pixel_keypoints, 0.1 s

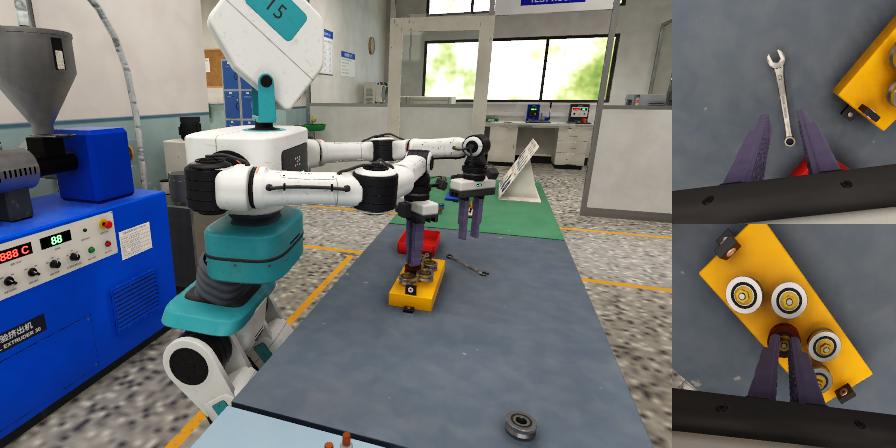R 205 95 1175, 0 96 28, 40 26 -88, 12. L 391 30 1308, 0 96 28, -91 12 -41, 34. Base. Camera 497, 0 -96 -28

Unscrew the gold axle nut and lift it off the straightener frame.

R578487500573551494579553506 L634454500 B500500500
